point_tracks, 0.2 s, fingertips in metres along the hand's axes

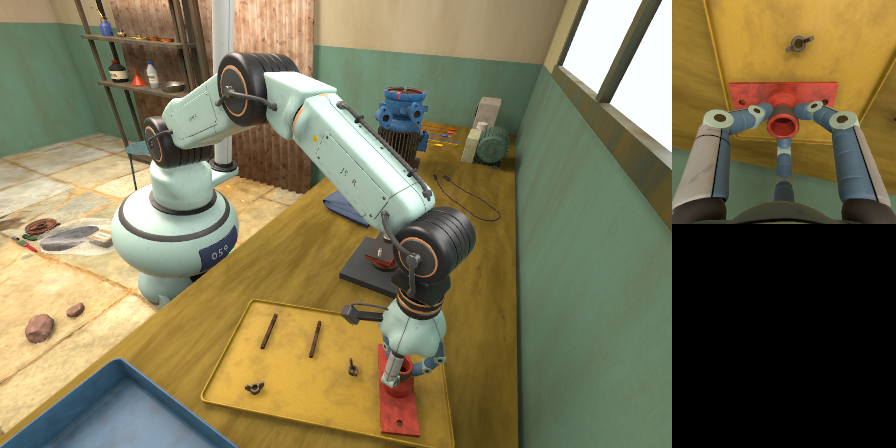R 105 233 502, -4 83 55, 58 -43 69, 27, tips 0 -23 145, 18 11 146, -19 11 145. Base. Camera 526, 4 -83 -55
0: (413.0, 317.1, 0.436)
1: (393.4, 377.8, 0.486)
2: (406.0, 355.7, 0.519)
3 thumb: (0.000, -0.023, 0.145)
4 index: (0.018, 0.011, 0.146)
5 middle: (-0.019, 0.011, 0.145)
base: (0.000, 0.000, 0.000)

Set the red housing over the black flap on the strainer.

0: (412.6, 316.0, 0.435)
1: (395.2, 373.2, 0.490)
2: (403.8, 358.2, 0.513)
3 thumb: (0.000, -0.001, 0.134)
4 index: (-0.008, -0.006, 0.128)
5 middle: (0.006, -0.003, 0.130)
